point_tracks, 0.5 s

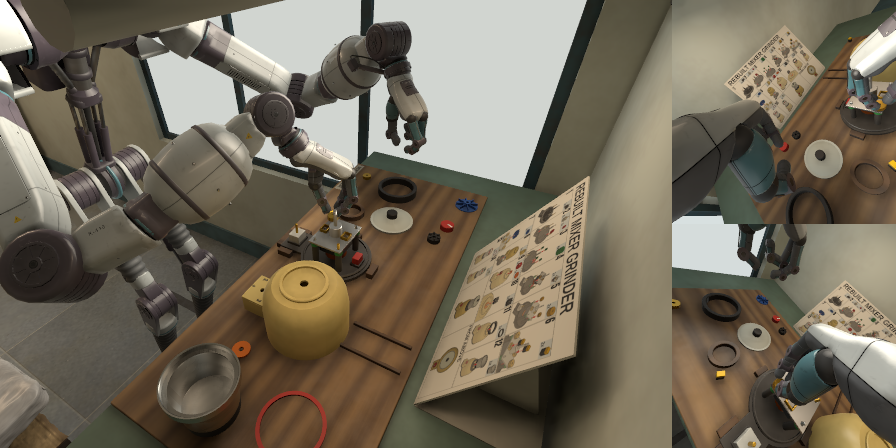R -9 -41 855, 1 79 61, 100 2 -4, 4, tips 21 45 153, 33 70 155, 9 70 155. L 166 -187 930, 1 78 62, -50 -53 68, 13, tips 24 -35 133, 26 -82 136, 9 -55 92. Base. Camera 629, -2 -78 -62
0: (330.3, 158.1, 0.782)
1: (325.7, 205.1, 0.856)
2: (336.5, 205.3, 0.855)
3: (0.021, 0.045, 0.153)
4: (0.033, 0.070, 0.155)
5: (0.009, 0.070, 0.155)
10: (406.9, 99.9, 0.855)
11: (397.6, 145.0, 0.941)
12: (406.0, 150.3, 0.918)
13: (0.024, -0.035, 0.133)
14: (0.026, -0.082, 0.136)
15: (0.009, -0.055, 0.092)
base: (0.000, 0.000, 0.000)

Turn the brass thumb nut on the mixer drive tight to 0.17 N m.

0: (330.5, 158.6, 0.777)
1: (328.2, 208.1, 0.844)
2: (335.0, 203.0, 0.859)
4: (0.033, 0.071, 0.155)
10: (407.0, 100.5, 0.855)
11: (397.7, 145.4, 0.942)
12: (406.1, 150.8, 0.919)
13: (0.024, -0.034, 0.133)
14: (0.026, -0.083, 0.135)
15: (0.009, -0.055, 0.093)
